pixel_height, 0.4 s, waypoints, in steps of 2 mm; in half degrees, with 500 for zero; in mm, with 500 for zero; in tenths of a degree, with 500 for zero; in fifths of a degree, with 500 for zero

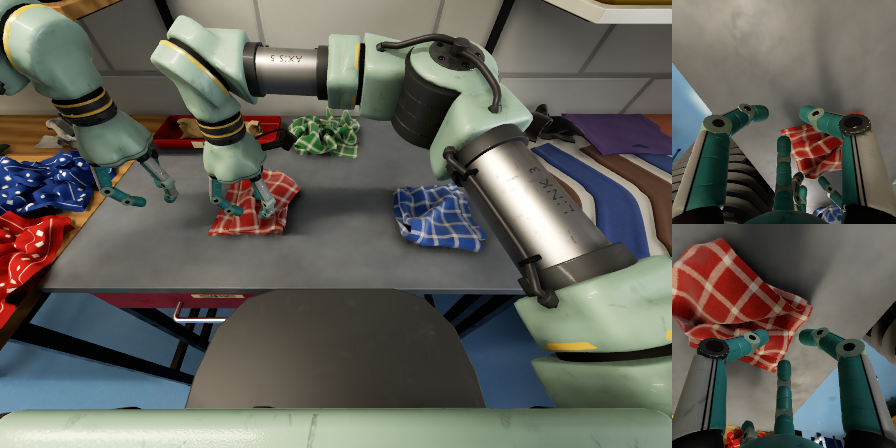R -158 355 326, 1 100 -1, -12 0 -99, 41, tips 0 -28 146, 24 14 147, -25 14 147. L -336 331 336, 0 100 0, -17 0 98, 41, tips 0 28 146, 25 -15 147, -24 -14 147. Base. Head 0 52. Camera 1203, 0 79 62, 100 0 0

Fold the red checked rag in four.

R240206417500491501499t500500500i500500500m500500500 L145198435499499500500t500500500i500500500m500500500 B500500500
